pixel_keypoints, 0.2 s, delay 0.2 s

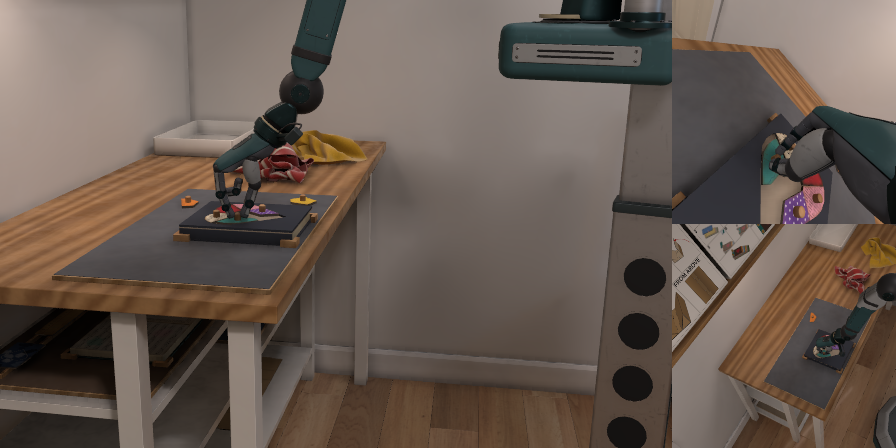R -175 -24 1409, -1 96 27, -100 -1 0, 2, tips 15 34 124, 16 57 126, 6 44 69. Camera 1207, 1 -96 -26

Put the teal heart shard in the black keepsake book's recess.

R394379495401480495391480495t501503499i500497499m500500500
